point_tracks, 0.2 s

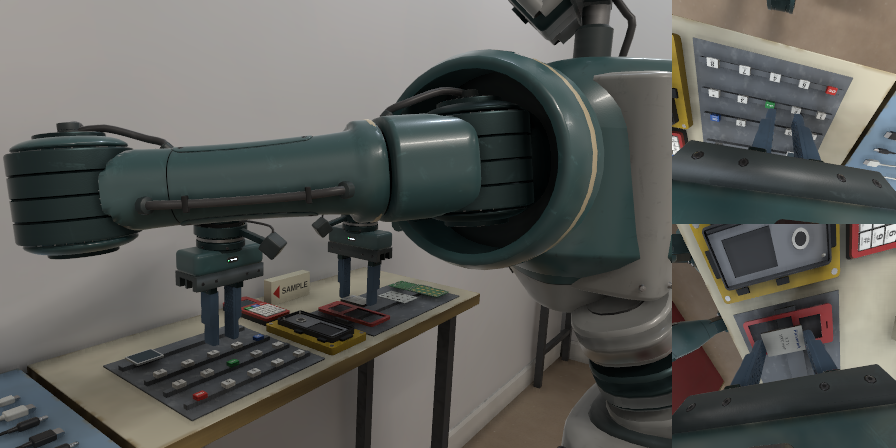R 40 128 967, -2 98 18, -76 -13 63, 51. L -156 148 729, -3 98 18, -65 12 -75, 23. Base. Camera 341, 2 -98 -17
0: (359.1, 228.5, 0.946)
1: (372.8, 297.7, 0.944)
2: (341.8, 289.3, 0.989)
10: (219.9, 245.5, 0.708)
11: (208.0, 335.5, 0.713)
12: (233.3, 327.0, 0.745)
base: (0.000, 0.000, 0.000)

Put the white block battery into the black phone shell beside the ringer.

0: (344.4, 232.5, 0.905)
1: (357.6, 304.8, 0.904)
2: (327.5, 296.1, 0.947)
10: (219.8, 245.2, 0.708)
11: (208.0, 335.2, 0.713)
12: (233.2, 326.7, 0.745)
